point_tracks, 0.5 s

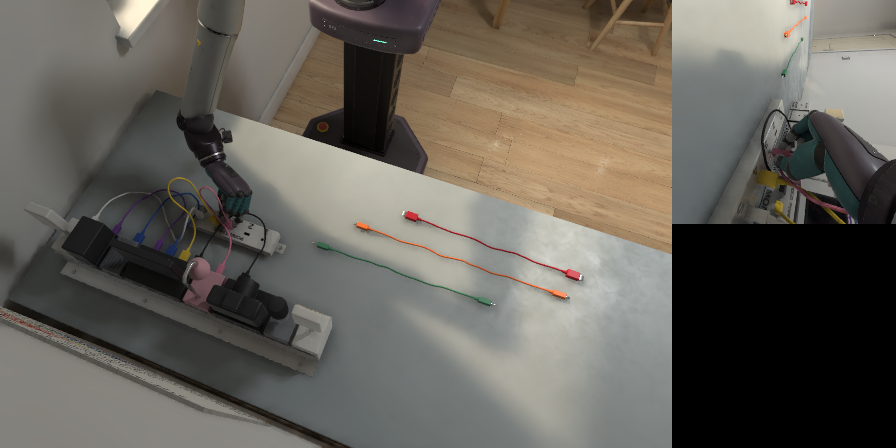R -244 -7 1074, -23 92 32, 93 30 -22, 0, tips 15 38 123, 16 59 125, 6 45 63, -10 43 55, -22 42 51. Base. Camera 1797, -1 -43 -90
0: (237.4, 170.0, 1.036)
1: (225.3, 218.6, 1.076)
2: (232.9, 221.2, 1.072)
3: (0.015, 0.038, 0.123)
4: (0.016, 0.059, 0.125)
5: (0.006, 0.045, 0.063)
6: (-0.010, 0.043, 0.055)
7: (-0.022, 0.042, 0.051)
base: (0.000, 0.000, 0.000)

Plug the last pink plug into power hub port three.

0: (233.0, 170.0, 1.043)
1: (224.7, 219.4, 1.082)
2: (232.0, 221.6, 1.076)
3: (0.018, 0.062, 0.113)
4: (0.020, 0.033, 0.113)
6: (-0.011, 0.043, 0.055)
7: (-0.021, 0.041, 0.052)
